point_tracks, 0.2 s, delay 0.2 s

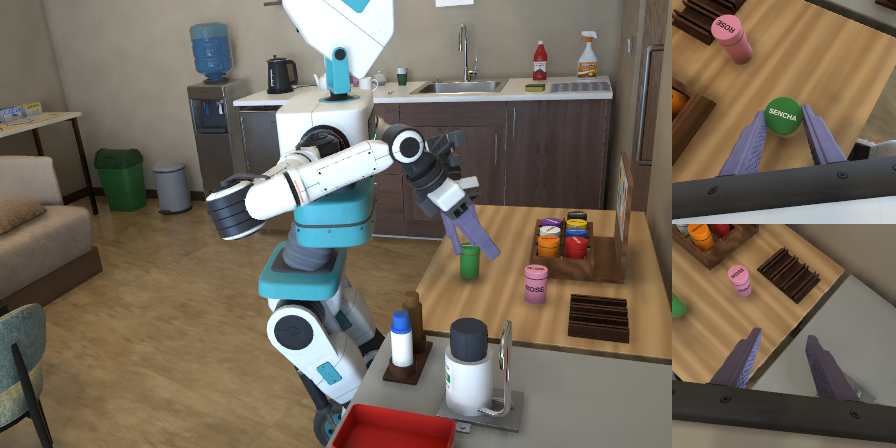R 274 39 1117, 63 68 39, 22 33 -92, 60. L 317 56 1434, 23 95 -22, -95 17 -26, 46. Base. Camera 1459, -8 -93 -35
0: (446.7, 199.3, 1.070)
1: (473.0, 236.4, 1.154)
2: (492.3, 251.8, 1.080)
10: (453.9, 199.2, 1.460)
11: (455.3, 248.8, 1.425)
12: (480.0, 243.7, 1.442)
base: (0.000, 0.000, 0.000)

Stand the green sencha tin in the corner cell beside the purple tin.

0: (446.5, 199.2, 1.070)
1: (472.9, 236.3, 1.154)
2: (492.1, 251.7, 1.080)
10: (462.3, 174.9, 1.501)
11: (466.6, 222.2, 1.467)
12: (486.7, 218.0, 1.483)
